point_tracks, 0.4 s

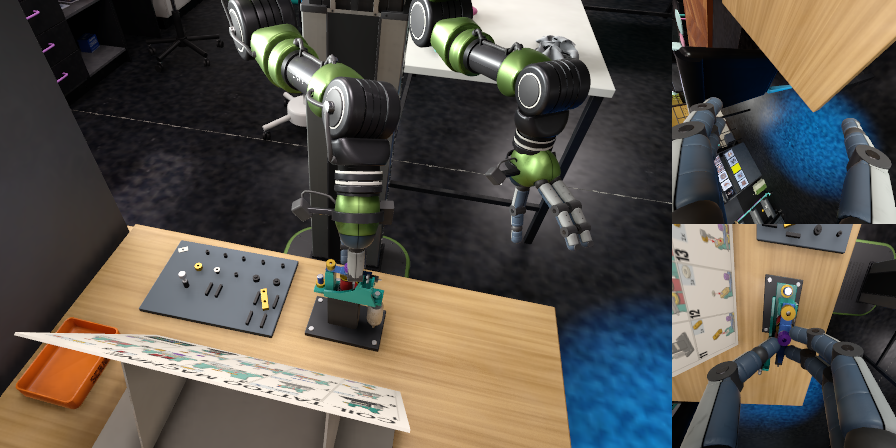R 26 62 656, -1 66 75, 1 -75 66, 7, tips 0 -13 146, 12 14 147, -12 7 147. L 339 21 713, 20 98 6, -21 -1 98, 126, tips 0 75 145, 12 -74 147, -12 -74 147. Base. Camera 1533, 1 -69 -72
0: (356.5, 209.6, 0.566)
1: (352.8, 271.6, 0.648)
2: (352.6, 257.1, 0.665)
3: (0.000, -0.013, 0.146)
4: (0.012, 0.014, 0.147)
5: (-0.012, 0.007, 0.147)
10: (530.8, 163.0, 0.706)
11: (515.8, 234.2, 0.784)
12: (577.5, 238.0, 0.642)
13: (0.000, 0.075, 0.145)
14: (0.012, -0.074, 0.147)
15: (-0.012, -0.074, 0.147)
base: (0.000, 0.000, 0.000)

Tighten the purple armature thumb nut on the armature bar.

0: (356.5, 209.6, 0.566)
1: (352.8, 269.7, 0.650)
2: (352.6, 258.8, 0.663)
3: (0.000, 0.005, 0.137)
4: (0.012, 0.000, 0.141)
5: (-0.012, -0.003, 0.141)
10: (530.8, 162.9, 0.706)
11: (515.9, 234.1, 0.784)
12: (577.5, 238.0, 0.642)
